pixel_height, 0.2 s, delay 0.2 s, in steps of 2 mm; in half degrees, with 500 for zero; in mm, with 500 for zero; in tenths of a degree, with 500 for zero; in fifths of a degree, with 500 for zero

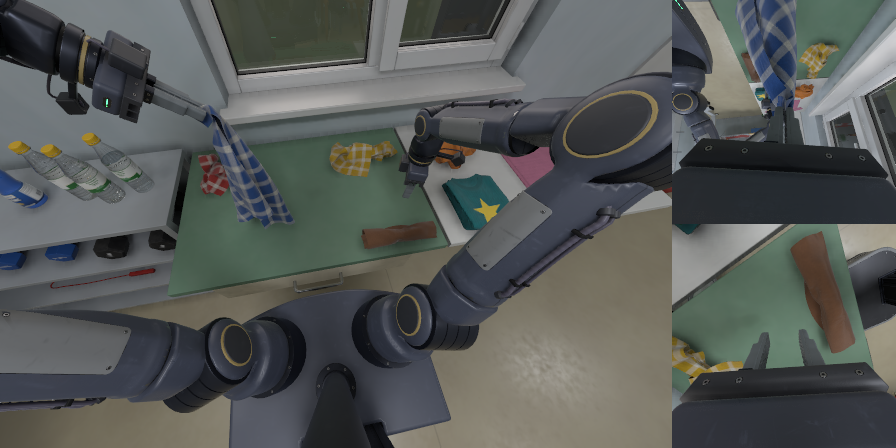R 218 540 435, 0 100 -1, -23 -1 -97, 40. L -246 246 372, 68 70 24, -17 -17 97, 2. Base. Head -10 60. Camera 1432, 0 87 50, 100 0 0

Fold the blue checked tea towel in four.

R387192445500530500504 L201116582500500500498 B500500500
